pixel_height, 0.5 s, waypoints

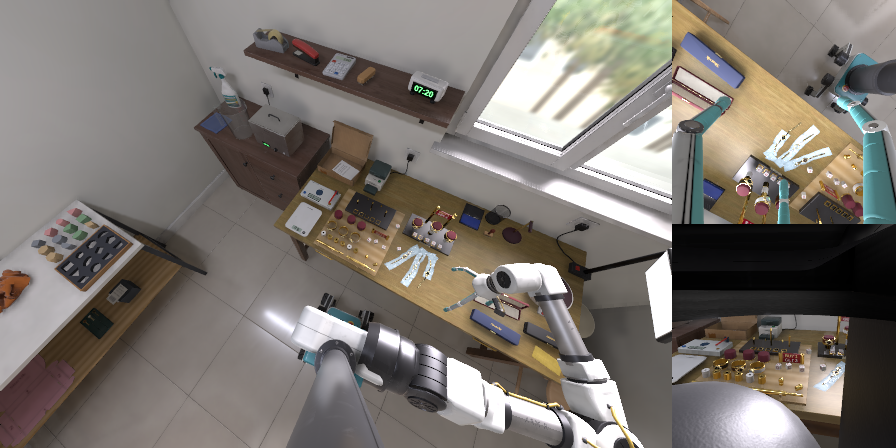R 491 915 127, 0 100 0, -92 0 38, 175, tips 0 -96 200, 83 48 200, -83 48 200. Base. Camera 1187, -1 90 43, 100 1 0

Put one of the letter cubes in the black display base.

R462293272500500500477t500516500i487493500m513493500
